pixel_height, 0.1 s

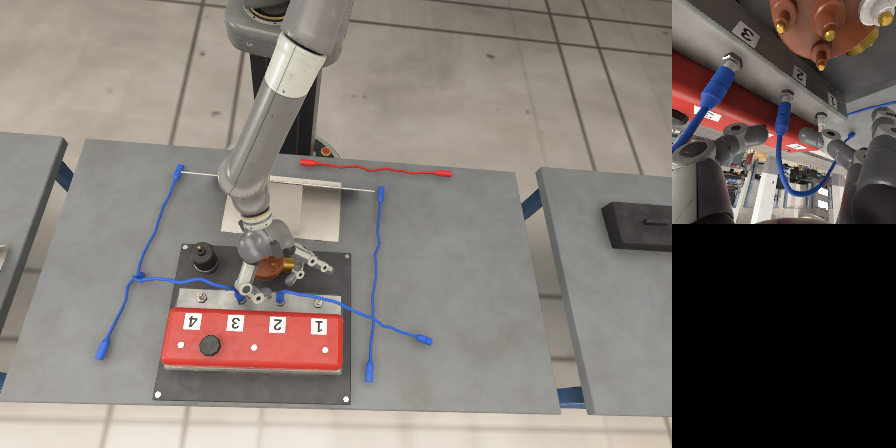R -27 908 257, 26 79 -56, 82 12 55, 37, tips 0 -31 158, 30 116 164, 0 29 160, -30 117 164. Base. Camera 1055, 10 90 42, 99 -11 0

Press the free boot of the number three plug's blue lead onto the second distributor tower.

R279289147500500500501t500500500i500508493m500500500r500507493 B500500500
